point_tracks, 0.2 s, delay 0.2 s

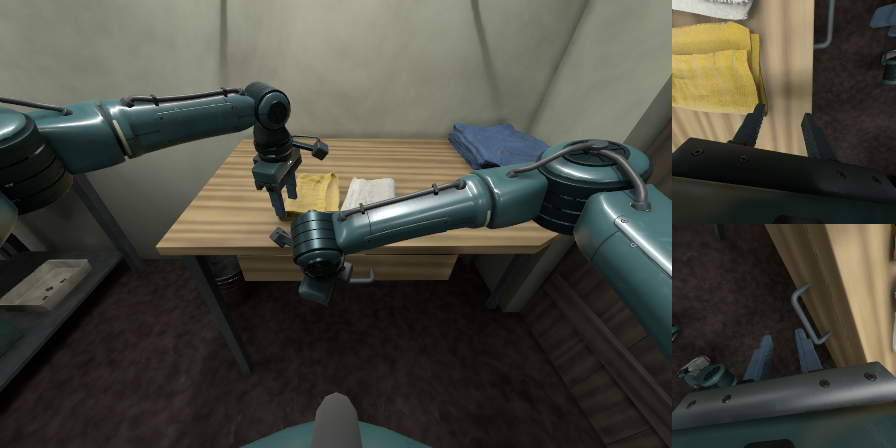R -13 119 509, 6 47 88, 30 -85 43, 30. L -109 -48 560, 2 68 73, -31 70 -65, 50. Base. Head 0 38. Camera 1183, 0 -79 -62
0: (322.4, 262.3, 0.403)
1: (324.8, 294.2, 0.498)
2: (332.6, 270.3, 0.519)
10: (275.5, 153.6, 0.473)
11: (278.5, 212.0, 0.538)
12: (292.1, 191.8, 0.583)
base: (0.000, 0.000, 0.000)
head: (0.002, 0.663)

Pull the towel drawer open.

0: (347.6, 265.4, 0.435)
1: (345.3, 290.1, 0.536)
2: (345.6, 266.6, 0.555)
10: (286.9, 150.2, 0.487)
11: (291.6, 208.0, 0.552)
12: (296.3, 185.1, 0.602)
